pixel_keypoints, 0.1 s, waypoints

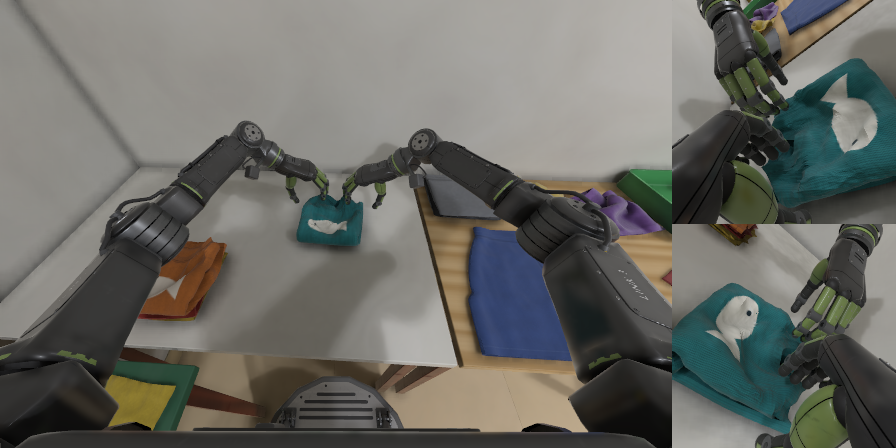R 74 -62 669, -14 64 76, -98 -21 0, 62, tips 15 8 124, 21 85 126, 4 85 126, -12 86 122, -28 88 109. L -77 -77 677, 15 65 75, -99 15 6, 62, tips 15 -8 124, 21 -85 125, 4 -85 126, -13 -86 122, -28 -88 110. Base. Camera 1298, 0 -66 -75

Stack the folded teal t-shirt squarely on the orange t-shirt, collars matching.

R535417505537472504512464505t500500500i500500500m500499500r500500500l500499500 L462409504461463503485458504t500500500i500500500m500500500r500500500l500500500 B500500500
